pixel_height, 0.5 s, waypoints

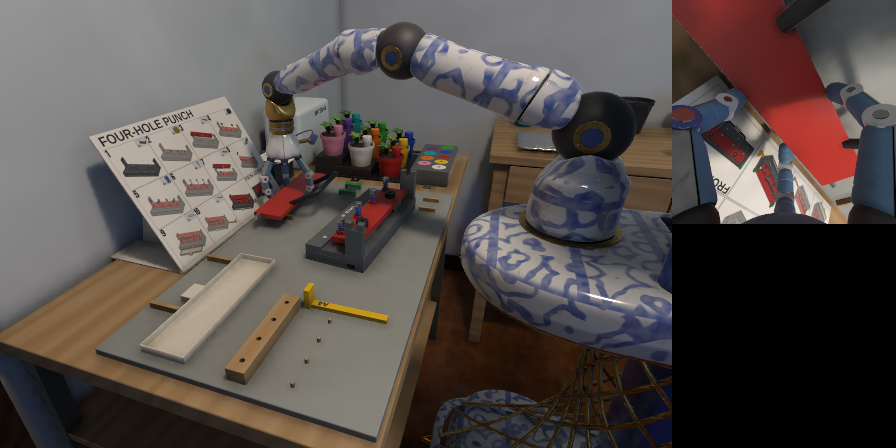R -136 400 995, 0 100 1, 14 1 -99, 85, tips 0 -50 146, 49 26 148, -39 25 147. Base. Camera 453, -1 45 89, 100 3 0

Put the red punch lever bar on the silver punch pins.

R287181074500505499485t500505499i478490497m516499497 B500500500
